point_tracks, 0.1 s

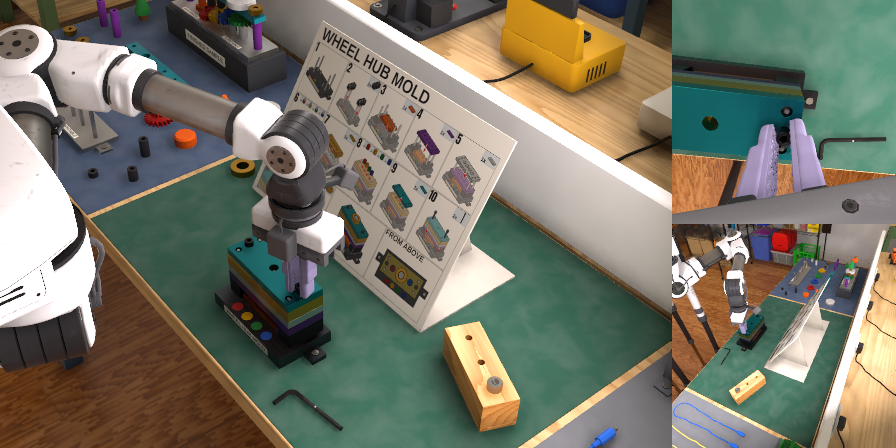R -48 79 1265, 0 77 64, 84 34 -42, 12. Base. Camera 1861, 0 -77 -64
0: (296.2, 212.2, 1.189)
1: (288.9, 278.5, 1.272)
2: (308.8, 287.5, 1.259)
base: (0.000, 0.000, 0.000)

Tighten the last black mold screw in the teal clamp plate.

0: (295.5, 212.1, 1.189)
1: (294.5, 278.5, 1.272)
2: (301.7, 287.5, 1.259)
base: (0.000, 0.000, 0.001)
